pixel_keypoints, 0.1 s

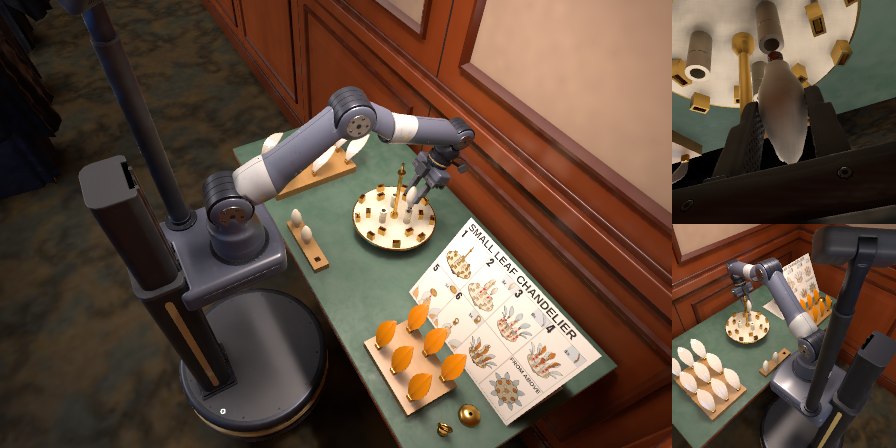R 229 -86 1281, -44 70 56, 40 72 -58, 34. Base. Camera 1096, 1 -63 -78

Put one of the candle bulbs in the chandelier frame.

R594406509570451498580463507 B500500500
